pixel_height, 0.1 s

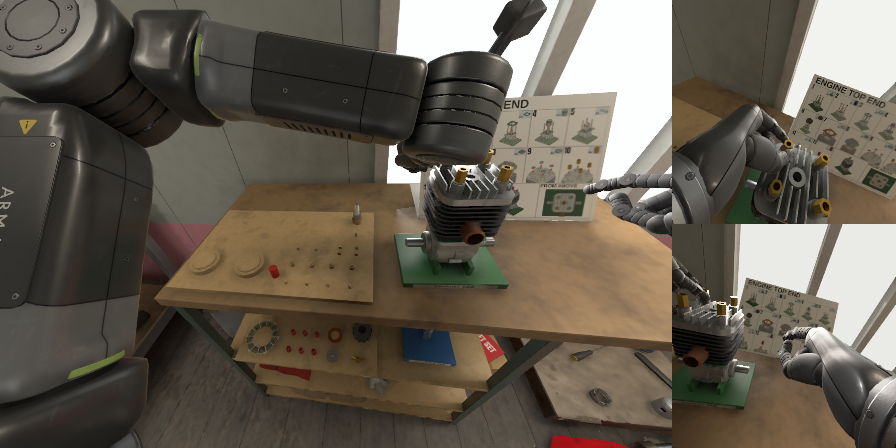R 359 231 232, -32 82 47, 30 -38 87, 0, tips 33 78 94, 29 110 121, 5 40 64, -10 38 59, -22 37 55. L 179 173 372, 66 65 38, 49 0 -87, 1, tips 15 -35 124, 16 -57 125, 6 -43 71, -10 -40 63, -21 -39 57. Base. Head 25 30. Camera 410, -5 64 77, 100 8 0

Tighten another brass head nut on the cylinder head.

R609228179500500500500t500501500i500500500m500500500r500499500l500500500 L446156238500505500499t504467484i506530483m500500498r500500497l501499497 B500500500
